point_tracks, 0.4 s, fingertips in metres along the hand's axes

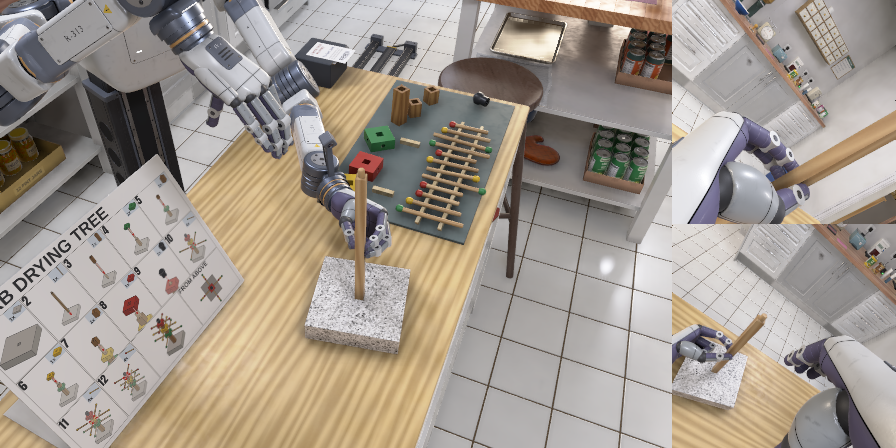R -122 -131 832, 0 71 70, 91 30 -29, 96, tips 15 -12 123, 21 106 124, 4 106 125, -13 107 122, -28 104 102. L 41 38 986, -16 67 -72, -99 -13 10, 9, tips 23 -35 124, 24 -59 125, 7 -60 125, -10 -43 56, -22 -42 51. Base. Camera 882, 1 -71 -70
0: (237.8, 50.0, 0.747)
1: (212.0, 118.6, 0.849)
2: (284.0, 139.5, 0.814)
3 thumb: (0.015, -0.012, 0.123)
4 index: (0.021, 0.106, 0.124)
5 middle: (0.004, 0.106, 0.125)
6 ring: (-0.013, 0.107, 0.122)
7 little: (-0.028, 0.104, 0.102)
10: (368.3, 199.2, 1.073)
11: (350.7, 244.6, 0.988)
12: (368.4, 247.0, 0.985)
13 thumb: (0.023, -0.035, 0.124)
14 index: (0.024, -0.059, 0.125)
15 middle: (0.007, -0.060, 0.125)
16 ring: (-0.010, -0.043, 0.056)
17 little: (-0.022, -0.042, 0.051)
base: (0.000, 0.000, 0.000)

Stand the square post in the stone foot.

0: (240.0, 53.6, 0.746)
1: (213.7, 121.5, 0.848)
2: (285.9, 142.8, 0.814)
10: (369.3, 208.7, 1.090)
11: (355.1, 255.6, 1.005)
12: (366.9, 257.3, 1.004)
13 thumb: (0.020, -0.068, 0.108)
14 index: (0.021, -0.042, 0.118)
15 middle: (0.005, -0.044, 0.117)
17 little: (-0.022, -0.041, 0.051)
